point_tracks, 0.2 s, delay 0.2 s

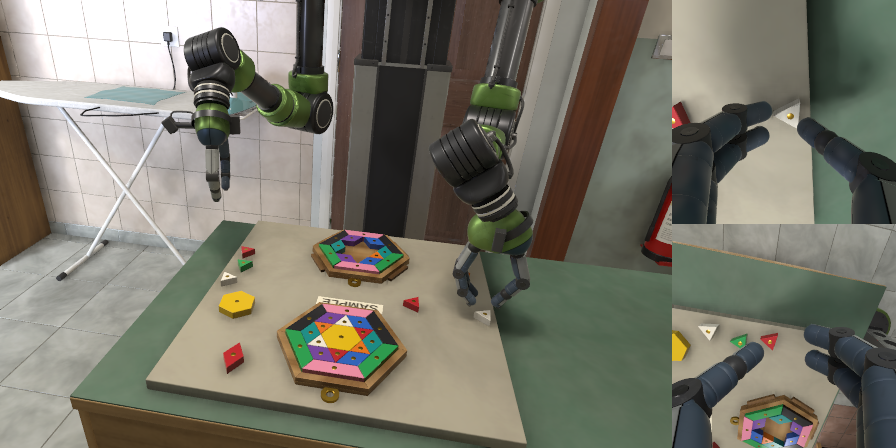R -218 -68 837, -5 89 45, -12 -46 88, 32, tips 0 -25 145, 12 24 147, -12 24 147. L 237 114 722, -4 89 45, 94 19 -29, 21, tips 0 19 145, 12 -18 146, -12 -19 147. Base. Camera 1307, 5 -89 -45
0: (211.7, 121.6, 0.783)
1: (215.1, 191.8, 0.814)
2: (218.2, 180.9, 0.860)
3: (0.000, -0.025, 0.145)
4: (0.012, 0.024, 0.147)
5: (-0.012, 0.024, 0.147)
10: (499.4, 227.2, 0.669)
11: (497.3, 297.5, 0.716)
12: (470.8, 291.4, 0.728)
13: (0.000, 0.019, 0.145)
14: (0.012, -0.018, 0.146)
15: (-0.012, -0.019, 0.147)
base: (0.000, 0.000, 0.000)

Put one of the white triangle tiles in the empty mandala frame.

0: (211.8, 121.3, 0.783)
1: (215.2, 191.5, 0.815)
2: (218.3, 180.7, 0.860)
10: (506.7, 230.1, 0.663)
11: (502.9, 300.0, 0.713)
12: (476.6, 294.6, 0.722)
